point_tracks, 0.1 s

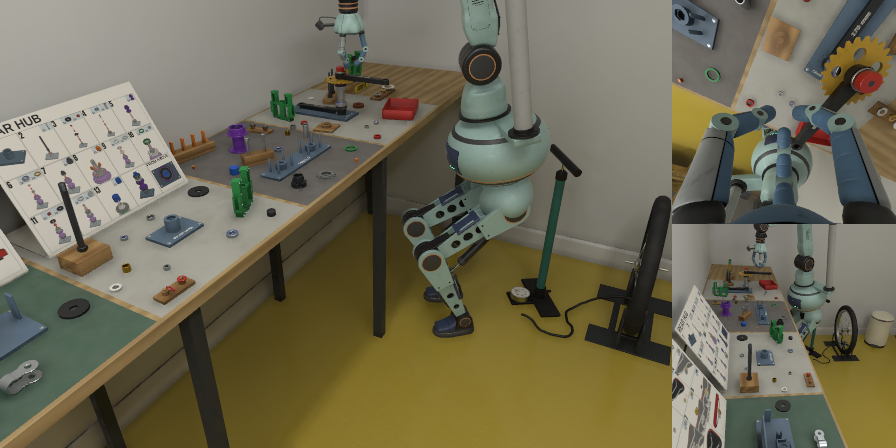R 44 -510 1700, 4 86 50, 51 -45 73, 23, tips 0 -20 147, 17 10 146, -17 10 146. Base. Camera 1428, -4 -86 -50
0: (347.8, 21.3, 1.640)
1: (345.6, 62.9, 1.684)
2: (352.3, 59.7, 1.716)
3: (0.000, -0.020, 0.147)
4: (0.017, 0.010, 0.146)
5: (-0.017, 0.010, 0.146)
base: (0.000, 0.000, 0.000)

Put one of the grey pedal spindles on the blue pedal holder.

0: (346.3, 16.4, 1.649)
1: (344.0, 57.9, 1.693)
2: (350.9, 54.8, 1.725)
5: (-0.017, 0.010, 0.147)
